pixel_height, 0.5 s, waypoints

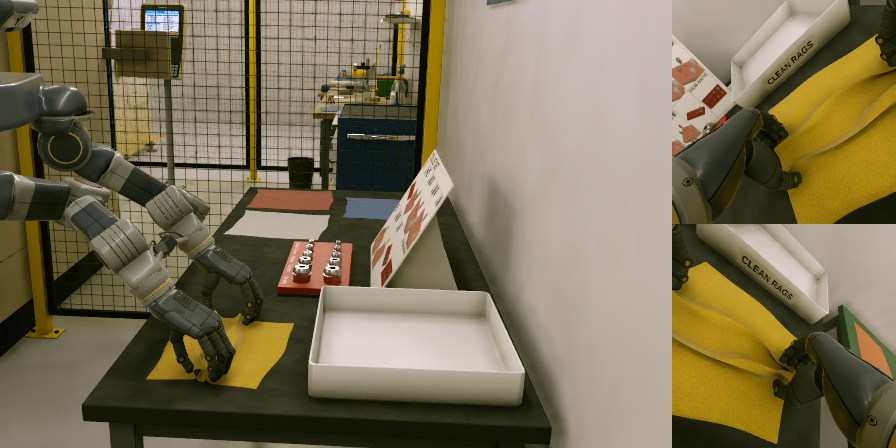R -210 539 1037, 1 100 0, 99 -1 -11, 30, tips 16 31 122, 21 73 125, 4 79 125, -12 78 122, -28 79 109. L -189 538 1242, 2 100 0, -99 2 10, 59, tips 15 -7 124, 21 -78 125, 4 -83 126, -12 -79 122, -28 -80 110. Base. Camera 554, 1 27 96, 100 -2 0

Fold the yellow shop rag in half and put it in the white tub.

R200368010500500500487t500505501i500494500m500492499r500489500l500490500 L230317014500500500456t502466494i500518496m500511498r500506500l500505500 B500500500
